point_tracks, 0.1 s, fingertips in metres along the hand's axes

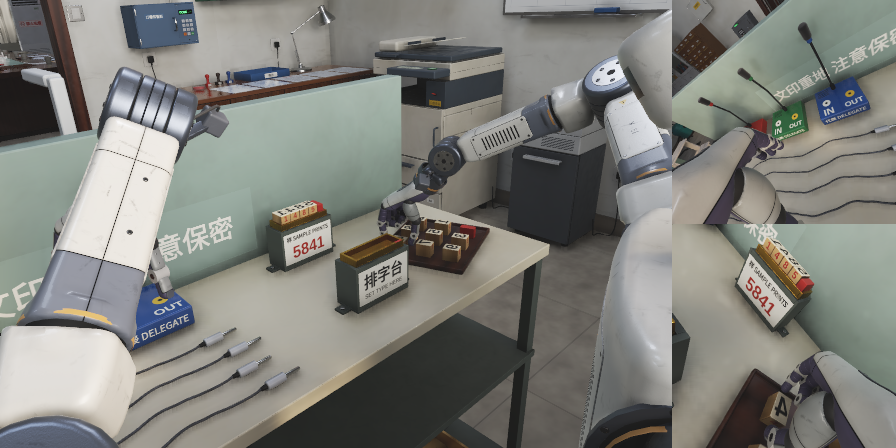R 141 32 1171, 5 92 40, -87 -15 47, 27, tips 15 18 124, 15 76 125, 6 44 74, -10 40 66, -21 39 60. L -240 62 603, 5 92 40, 87 15 -47, 96, tips 15 12 123, 21 -106 124, 4 -106 125, -13 -107 122, -28 -104 102. Camera 1295, -5 -92 -40
0: (397.5, 186.9, 1.123)
1: (407.7, 239.2, 1.160)
2: (388.2, 235.8, 1.182)
3 thumb: (0.015, 0.018, 0.124)
4 index: (0.015, 0.076, 0.125)
5 middle: (0.006, 0.044, 0.074)
6 ring: (-0.010, 0.040, 0.066)
7 little: (-0.021, 0.039, 0.060)
10: (103.4, 178.1, 0.556)
11: (163.4, 287.3, 0.576)
12: (94.5, 267.3, 0.630)
13 thumb: (0.015, 0.012, 0.123)
14 index: (0.021, -0.106, 0.124)
15 middle: (0.004, -0.106, 0.125)
16 ring: (-0.013, -0.107, 0.122)
17 little: (-0.028, -0.104, 0.102)

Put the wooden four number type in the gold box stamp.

0: (397.6, 186.8, 1.123)
1: (406.7, 238.9, 1.161)
2: (389.1, 235.8, 1.181)
3 thumb: (0.015, 0.023, 0.124)
4 index: (0.015, 0.072, 0.125)
5 middle: (0.006, 0.044, 0.075)
10: (103.4, 178.0, 0.556)
11: (163.4, 287.2, 0.576)
12: (94.5, 267.2, 0.630)
